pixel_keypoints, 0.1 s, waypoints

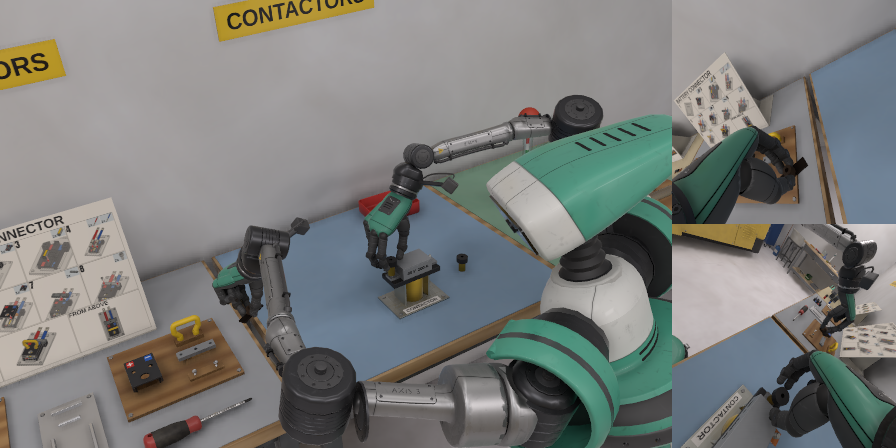R 116 73 1372, 9 85 52, -75 40 -53, 33, tips 14 23 125, 23 70 125, 6 71 125, -10 41 64, -22 40 57. L -168 162 1271, 9 85 51, 76 27 -59, 8, tips 15 -35 124, 23 -59 125, 6 -57 125, -10 -43 56, -22 -42 51. Base. Camera 896, -9 -85 -51

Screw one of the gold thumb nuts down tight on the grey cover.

R551477500559542502549559498t500500500i500500500m500500500r500500502l500499501 L402547501417626502410621499t501488496i500507497m500506497r500500500l500500500 B500500500
